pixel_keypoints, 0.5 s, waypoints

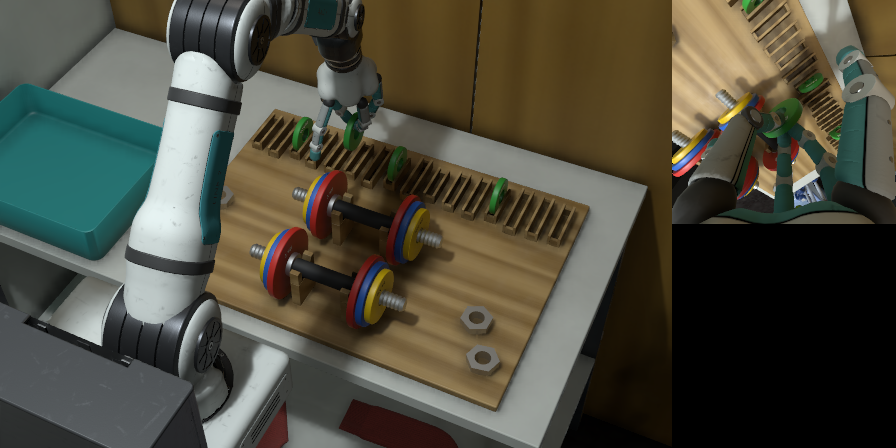R 32 -179 1728, 13 54 83, 89 31 -34, 7, tips 0 -11 145, 89 -29 145, 6 10 146, -6 10 146, -92 -29 144. Base. Camera 1354, -3 -69 -73

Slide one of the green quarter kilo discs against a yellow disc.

R444310508448376507463383506t500526480i500500500m487479482r512478483l502500501 B500500500
